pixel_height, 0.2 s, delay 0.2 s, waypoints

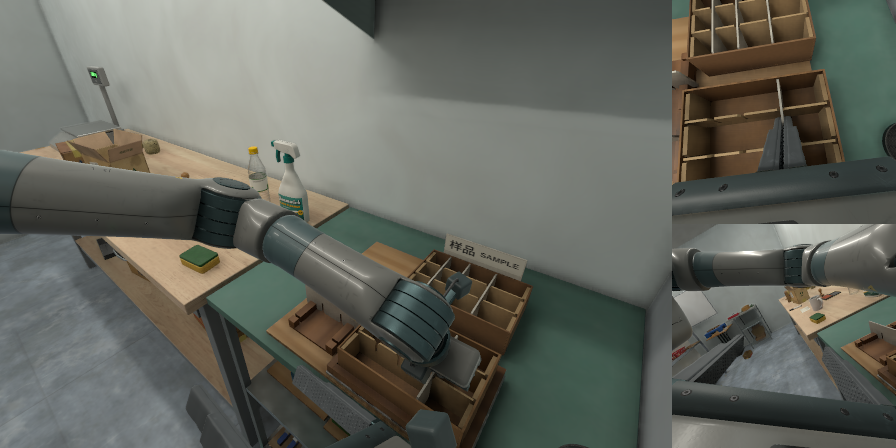R -101 343 220, -71 13 69, 62 56 54, 128. L 156 509 359, 32 87 38, 77 0 -64, 2. Camera 573, -2 51 86, 100 4 0

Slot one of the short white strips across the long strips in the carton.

R258388230500500499500 L438367064501501500515
